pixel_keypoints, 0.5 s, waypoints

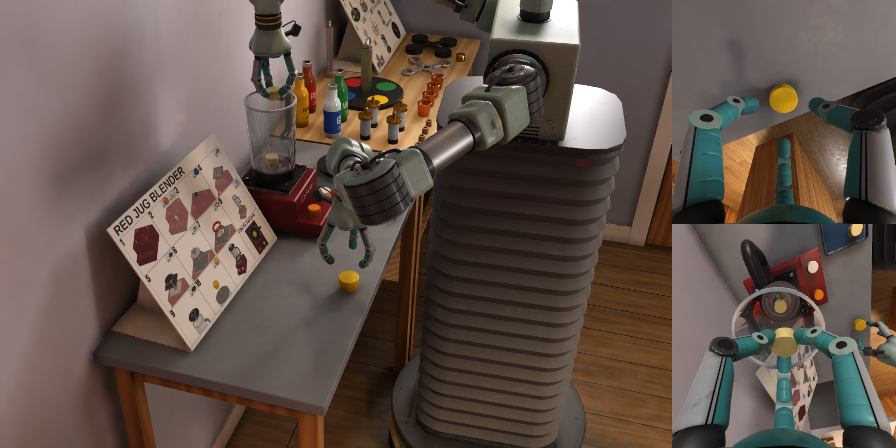R -147 -312 1788, 1 83 55, 37 51 -78, 25, tips 0 -19 146, 18 10 146, -18 10 146. L 28 67 1680, 1 83 56, 23 -54 81, 64, tips 0 40 146, 35 -20 147, -34 -20 146. Base. Camera 1084, 0 -83 -56

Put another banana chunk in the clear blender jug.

R432241510431307511437321508t500496501i502501500m497502500 L512474500516529499508559502t500499500i499500499m500500500 B500500500
